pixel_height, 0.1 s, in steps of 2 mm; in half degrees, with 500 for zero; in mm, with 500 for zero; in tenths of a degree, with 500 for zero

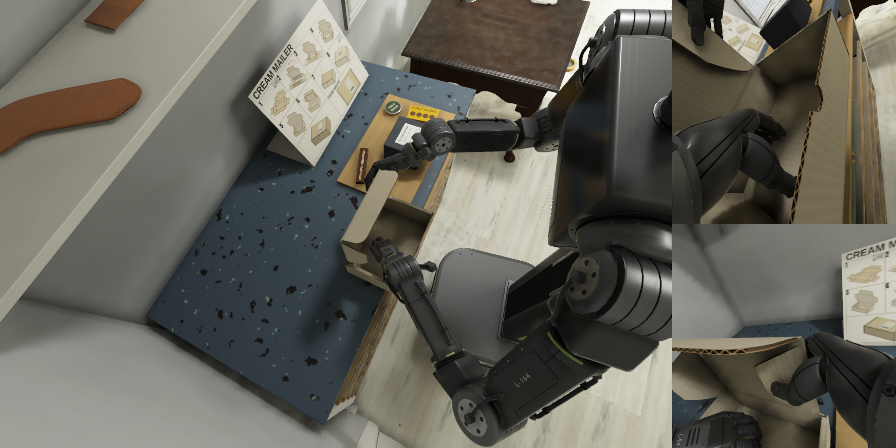R -6 799 432, -36 56 -75, -90 0 43, 12, tips 12 28 103, 17 52 104, 3 53 105, -10 56 102, -23 52 92. L 16 944 304, -7 100 -1, 30 1 -95, 66, tips 11 -1 105, 17 -79 106, 3 -80 105, -11 -82 102, -23 -81 89. Base. Camera 1759, -13 91 40, 99 14 0

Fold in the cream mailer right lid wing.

R375192479500500500488t500502499i500497499m500499500r500499500l500500500 L388259403499500500502t501502500i500499500m500500500r500500500l500499500 B500500500
